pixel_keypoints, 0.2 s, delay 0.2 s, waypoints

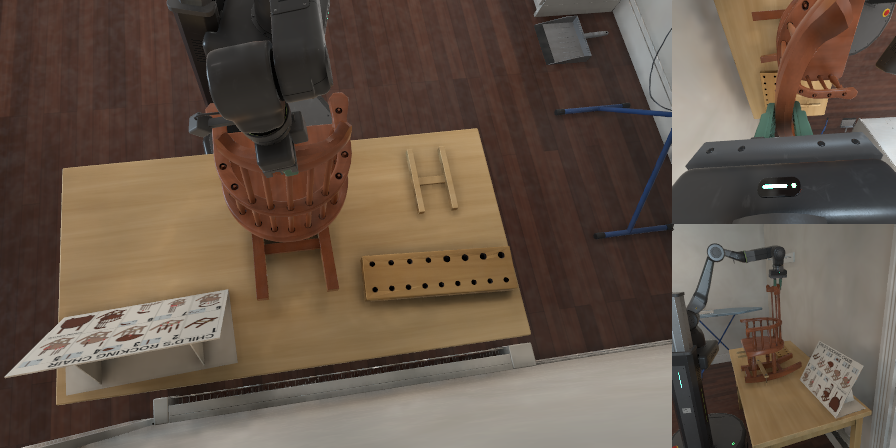R -74 -100 758, 13 27 95, -17 -94 29, 23. Base. Camera 1303, 7 -31 -95

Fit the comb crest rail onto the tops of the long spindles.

R432350503455430498451379506 B500500500
